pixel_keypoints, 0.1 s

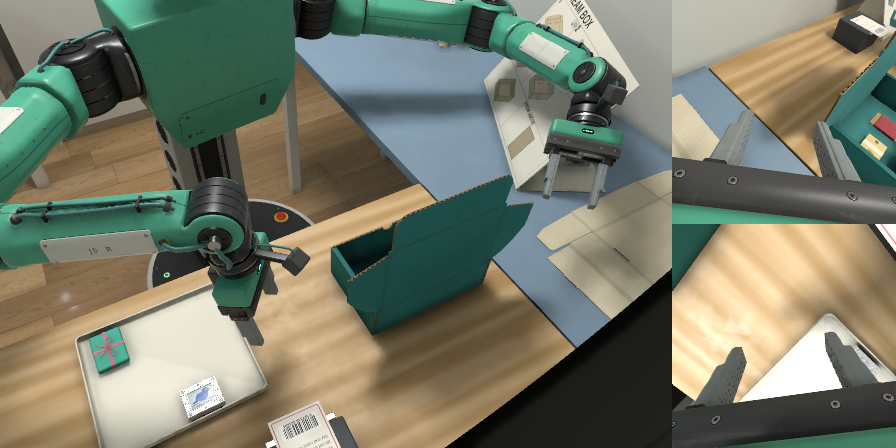R -109 132 784, 16 68 71, -15 73 -67, 79. L 384 -46 861, -31 93 -19, -93 -25 26, 59. Base. Camera 1585, 1 -67 -74

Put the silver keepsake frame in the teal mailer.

R386585489426625483392705488 L747359500 B500500500
